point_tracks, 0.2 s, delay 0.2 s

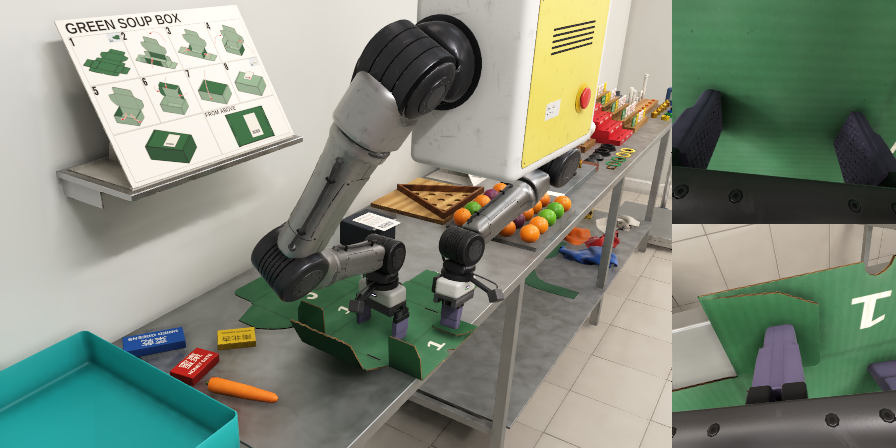R 251 213 1388, -10 96 25, -58 15 -80, 0. L 99 221 1387, 0 92 39, -69 -28 67, 94. Base. Camera 763, 0 -92 -39
0: (457.1, 268.4, 1.358)
1: (451.1, 318.8, 1.396)
2: (447.2, 321.3, 1.380)
10: (381.4, 275.4, 1.340)
11: (361.5, 314.1, 1.425)
12: (399.7, 334.2, 1.349)
base: (0.000, 0.000, 0.000)

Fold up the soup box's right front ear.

0: (443.8, 237.9, 1.380)
1: (441.8, 285.8, 1.430)
2: (437.4, 288.9, 1.415)
10: (382.0, 279.3, 1.343)
11: (361.8, 317.9, 1.428)
12: (400.4, 338.0, 1.352)
